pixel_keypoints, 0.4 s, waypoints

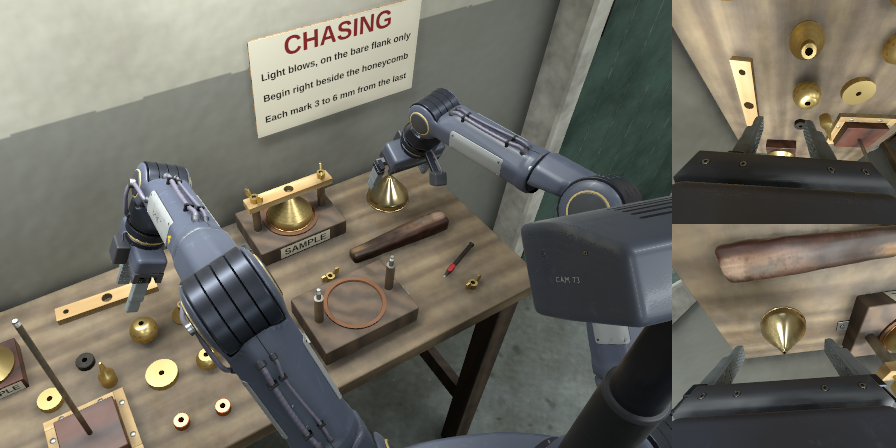R 128 -100 1184, -18 40 90, -90 31 -31, 110. L -350 113 975, -41 76 50, 44 65 -62, 55. Base. Camera 869, 1 -70 -72

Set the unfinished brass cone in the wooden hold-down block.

R565411564578440556523461563 L310519500 B500500500
